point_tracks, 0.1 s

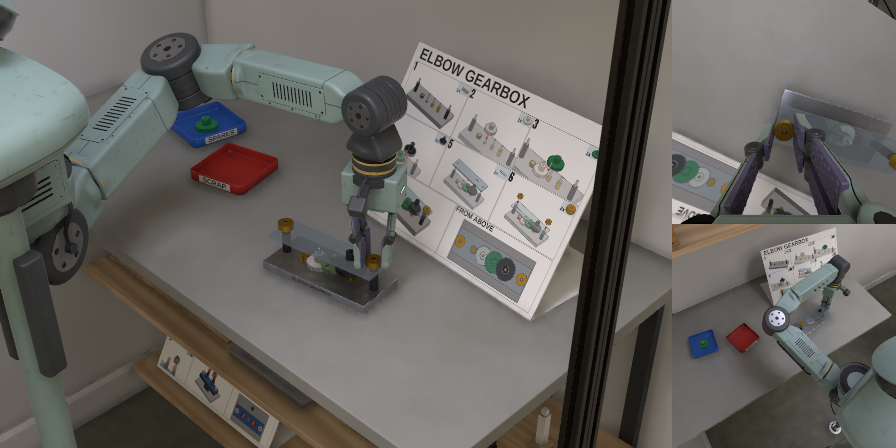R 57 44 1557, 2 83 56, -94 -18 30, 24. Base. Camera 981, -2 -83 -55
0: (373.3, 183.9, 1.490)
1: (387.3, 255.1, 1.550)
2: (359.4, 249.6, 1.563)
base: (0.000, 0.000, 0.000)

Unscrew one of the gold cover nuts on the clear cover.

0: (373.5, 184.0, 1.490)
1: (384.9, 251.4, 1.558)
2: (361.7, 253.5, 1.555)
